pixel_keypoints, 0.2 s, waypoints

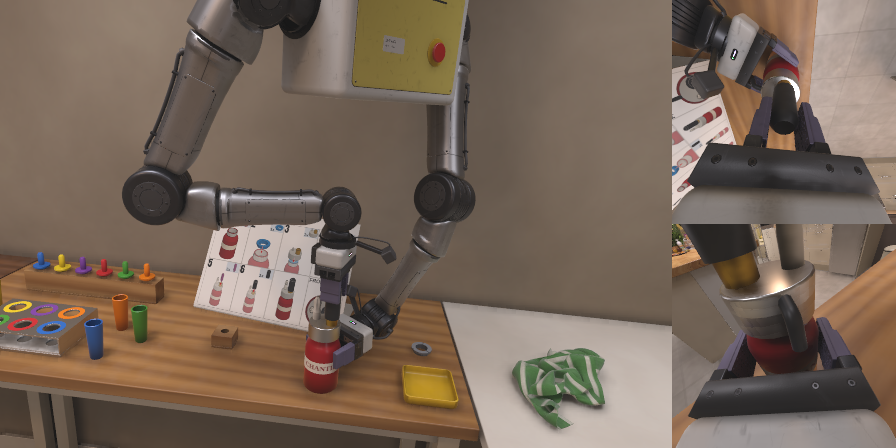R -24 265 924, -71 24 -67, -71 -26 66, 73. L -4 136 872, -7 95 29, -34 25 -91, 30. Base. Camera 606, 7 -95 -29

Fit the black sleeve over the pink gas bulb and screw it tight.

R525652500501698505475673496 L501516500491610494502591506
